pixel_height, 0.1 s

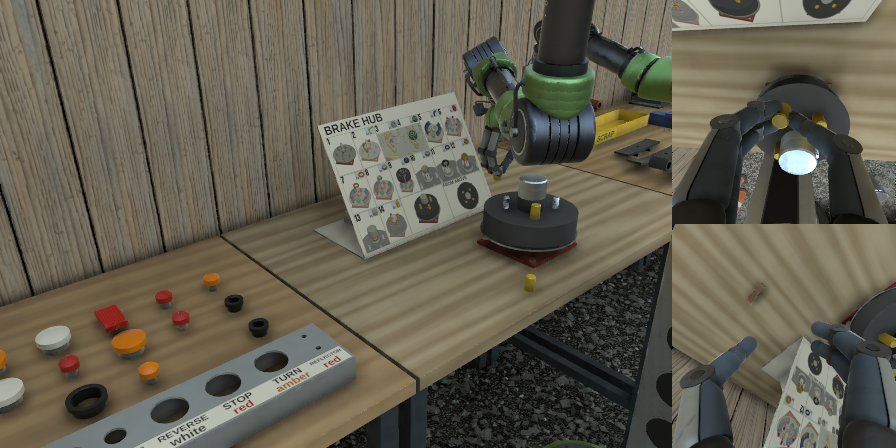R 472 416 1424, 0 100 0, -2 0 -100, 59, tips 0 -39 145, 12 38 146, -12 37 146. L 331 454 1216, -7 99 -8, 86 10 50, 5, tips 0 11 143, 12 -10 146, -12 -11 146. Base. Camera 618, -2 43 90, 100 5 0

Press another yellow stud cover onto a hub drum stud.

R537120202500500500501t500500500i500500500m500500500 L506176156500462507495t500473484i500527485m500527485 B500500500
